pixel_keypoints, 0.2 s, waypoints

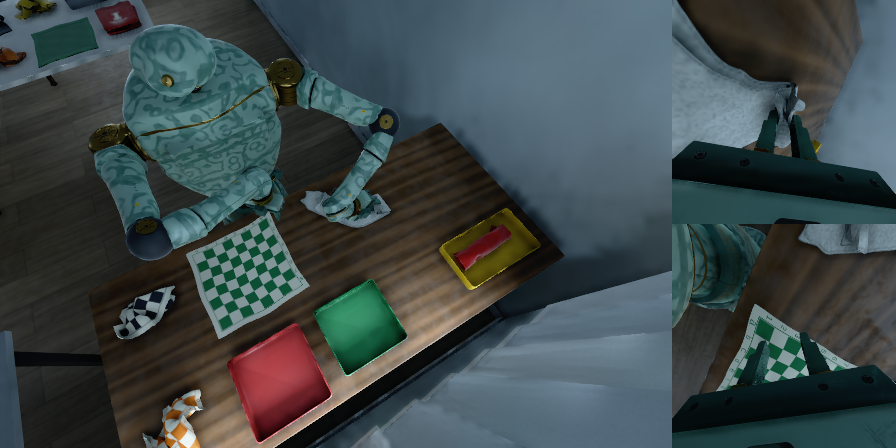R -220 -32 1015, 0 41 91, 96 24 -11, 44. L 142 -71 1101, 68 -10 73, 53 -62 -58, 19. Base. Camera 1005, 0 -42 -91

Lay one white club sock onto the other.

R426458500426482499442487500 L512473481536466483529477483 B500500500
